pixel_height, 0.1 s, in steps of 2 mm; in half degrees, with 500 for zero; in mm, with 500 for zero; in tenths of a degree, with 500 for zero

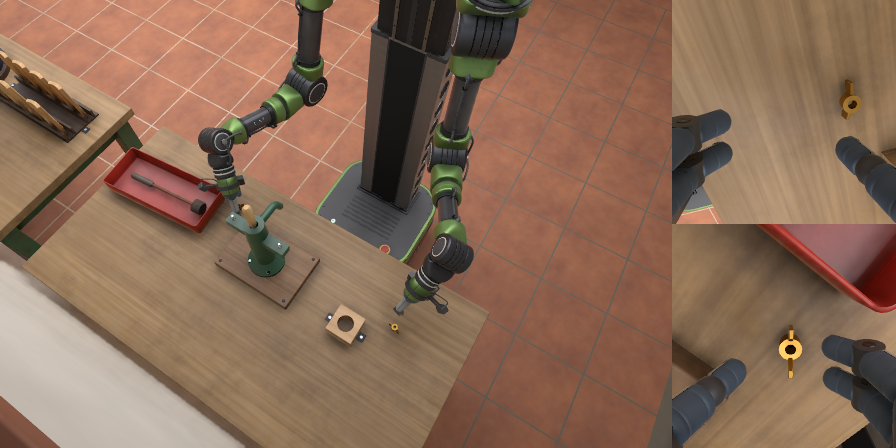R -320 1237 695, 0 100 0, -24 0 97, 50, tips 0 -34 146, 12 33 147, -12 33 147. L 196 1193 361, -2 100 -3, -81 -3 -59, 68, tips 0 43 145, 12 -42 147, -12 -41 146. Base. Camera 2101, -1 89 45, 100 1 0

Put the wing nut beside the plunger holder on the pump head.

R236202432500500500501t500500500i500500500m500500500 L415307439503494498501t500500500i500500500m500500500 B500500500
